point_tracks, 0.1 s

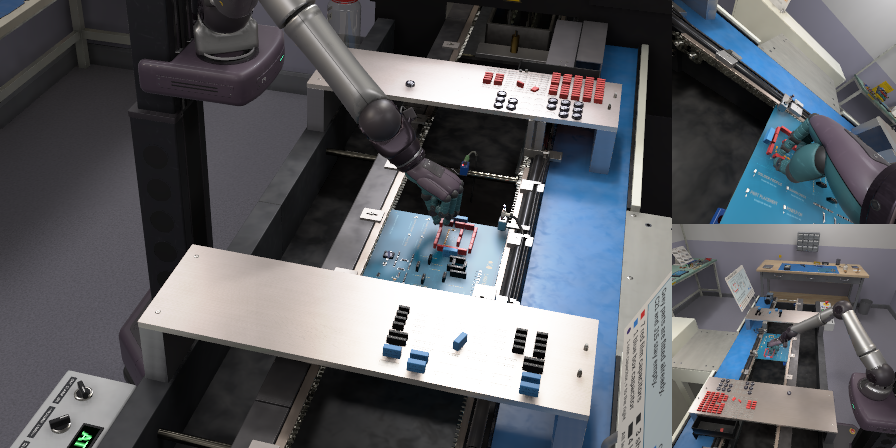R 202 -10 1835, 5 83 56, 95 13 -29, 0, tips 16 38 124, 16 54 126, 6 44 66, -10 42 59, -22 41 53. Base. Camera 1196, 1 -82 -57
0: (441.9, 163.5, 1.768)
1: (436.1, 217.3, 1.838)
2: (446.4, 218.7, 1.832)
3: (0.016, 0.038, 0.124)
4: (0.016, 0.054, 0.126)
5: (0.006, 0.044, 0.066)
6: (-0.010, 0.042, 0.059)
7: (-0.022, 0.041, 0.053)
base: (0.000, 0.000, 0.000)

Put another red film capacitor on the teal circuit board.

0: (441.7, 164.9, 1.770)
1: (435.9, 218.5, 1.840)
2: (446.2, 220.0, 1.834)
3: (0.017, 0.044, 0.123)
4: (0.017, 0.048, 0.123)
6: (-0.010, 0.041, 0.059)
7: (-0.021, 0.040, 0.054)
